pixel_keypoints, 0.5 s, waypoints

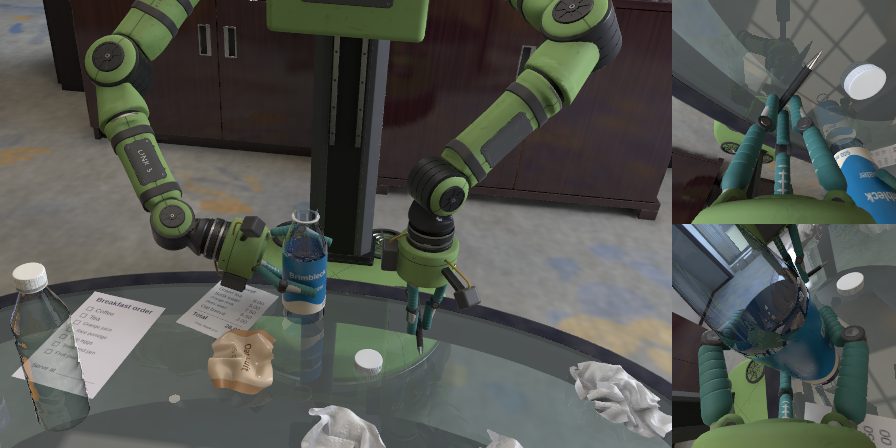R -28 74 990, 95 32 6, -12 53 -84, 85. L 121 145 969, -5 85 53, -55 42 -72, 16. Camera 666, 5 -84 -54

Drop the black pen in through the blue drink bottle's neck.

R406534500485543498475601503 L632434433576531430584533418
